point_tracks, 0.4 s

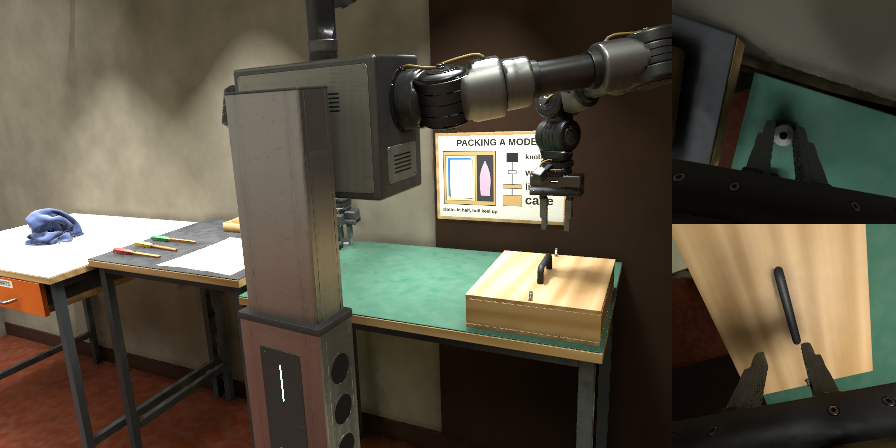R 515 2 1299, 7 97 24, -84 -7 54, 40. L 38 61 1975, 13 93 35, 90 4 -44, 21. Base. Camera 535, -7 -97 -23
0: (555.9, 173.0, 1.271)
1: (568.4, 224.6, 1.283)
2: (541.6, 222.8, 1.315)
10: (341.4, 208.5, 1.933)
11: (350.9, 240.3, 1.966)
12: (340.4, 239.7, 1.984)
base: (0.000, 0.000, 0.000)

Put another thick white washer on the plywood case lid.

0: (544.4, 171.9, 1.304)
1: (556.9, 221.7, 1.320)
2: (530.4, 221.0, 1.344)
10: (341.2, 203.4, 1.927)
11: (348.1, 235.2, 1.965)
12: (343.0, 235.0, 1.974)
